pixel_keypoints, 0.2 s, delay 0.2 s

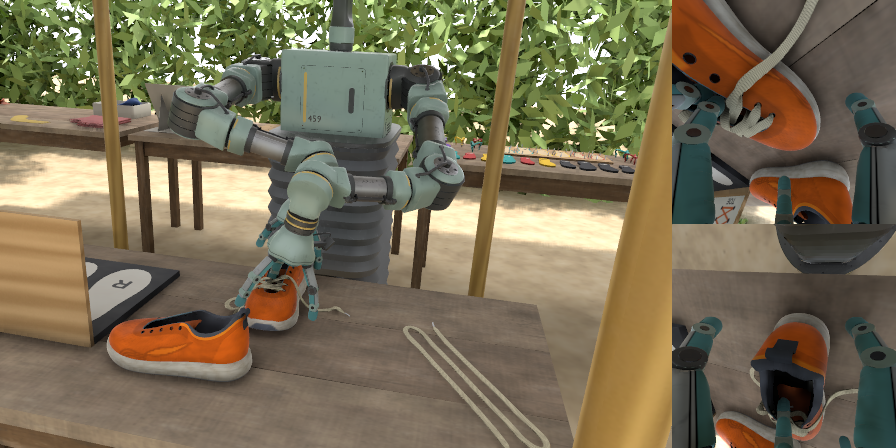R -116 80 1232, -32 89 33, 72 46 -52, 142, tips 0 -82 146, 71 41 146, -68 39 148. L -118 141 1072, -32 88 34, 89 40 -21, 142, tips 0 82 147, 67 -40 148, -71 -40 146. Base. Camera 535, 5 -95 -32

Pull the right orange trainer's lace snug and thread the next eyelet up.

R463477499427527499476574497t500500500i500500500m492505496 L457518500480623497407578501t500500500i510498496m499500500 B500500500
